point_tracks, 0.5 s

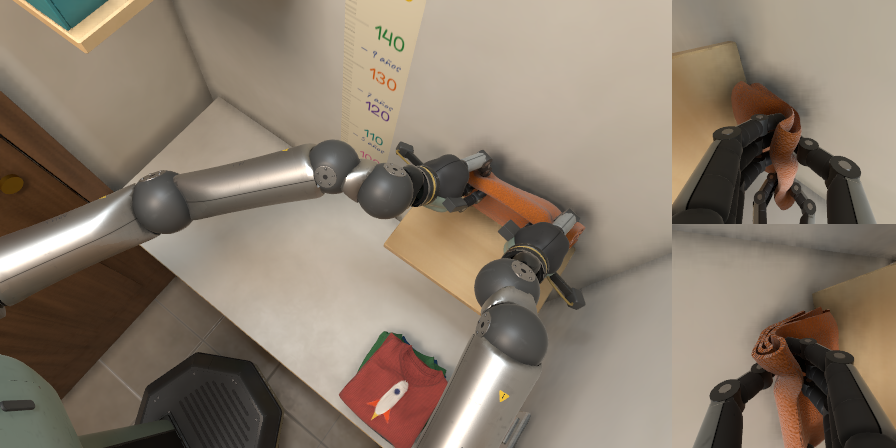R 359 4 707, 62 -33 71, -43 61 66, 8, tips 0 -11 144, 23 8 145, 0 14 147, -23 9 146. L 244 -80 735, 76 -15 63, 41 -64 -65, 8, tips 0 12 143, 23 -8 145, 0 -13 146, -23 -9 145. Base. Camera 1176, 1 -35 -94
0: (531.6, 253.7, 0.622)
1: (559.5, 220.6, 0.698)
2: (546.6, 230.7, 0.716)
3: (0.000, -0.011, 0.144)
4: (0.023, 0.008, 0.145)
5: (0.000, 0.014, 0.147)
6: (-0.023, 0.009, 0.146)
10: (434.6, 182.6, 0.660)
11: (482.8, 170.3, 0.727)
12: (472.7, 181.9, 0.744)
13: (0.000, 0.012, 0.143)
14: (0.023, -0.008, 0.145)
15: (0.000, -0.013, 0.146)
16: (-0.023, -0.009, 0.145)
base: (0.000, 0.000, 0.000)

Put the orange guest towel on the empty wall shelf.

0: (527.8, 258.7, 0.634)
1: (550.2, 230.2, 0.718)
2: (540.8, 237.6, 0.731)
3: (0.000, 0.000, 0.139)
4: (0.023, 0.003, 0.143)
5: (0.000, 0.004, 0.143)
6: (-0.023, 0.004, 0.144)
10: (431.5, 188.0, 0.673)
11: (475.2, 180.1, 0.747)
12: (467.8, 188.1, 0.759)
13: (0.000, 0.001, 0.138)
14: (0.023, -0.005, 0.144)
15: (0.000, -0.005, 0.143)
16: (-0.023, -0.006, 0.144)
